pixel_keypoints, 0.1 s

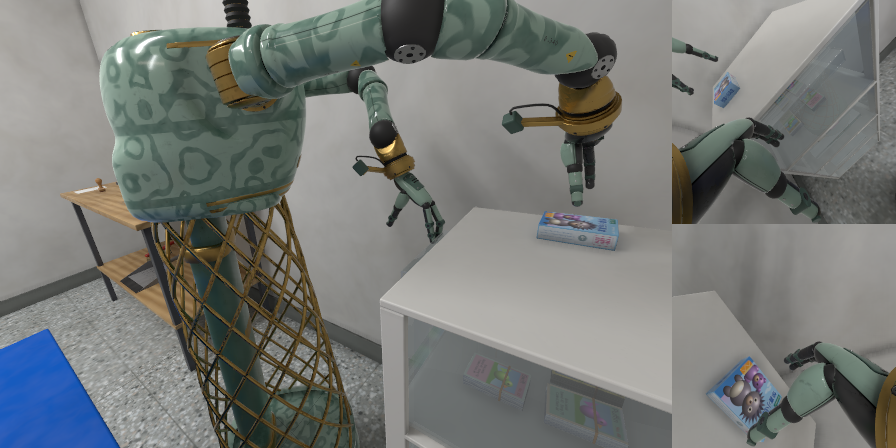R 372 -51 473, 22 94 24, 63 -33 70, 81, tips 13 -10 103, 18 89 104, 3 89 105. L 155 13 639, -4 89 46, -78 -31 54, 81, tips 13 10 103, 18 -89 104, 4 -87 106. Camera 446, -9 -93 -36

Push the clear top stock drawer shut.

R743330496743465496747440497t500500500i500500500m500500500 L574421519544491517586515519t500500500m499492498
